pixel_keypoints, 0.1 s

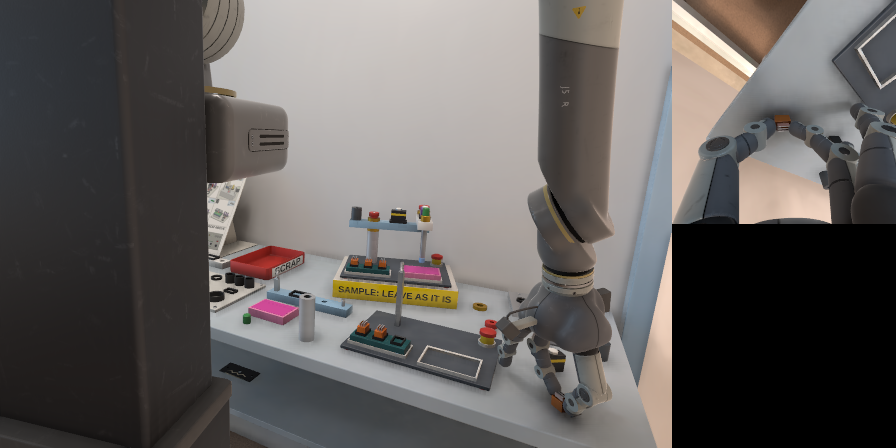R 330 243 613, 15 93 34, -21 -31 93, 16, tips 0 -23 176, 30 95 176, 0 16 176, -30 94 176. Base. Camera 385, 4 -98 -21

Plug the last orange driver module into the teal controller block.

R726641500734760496713732503t500498500i500500500m500503500r500500500 B500500500
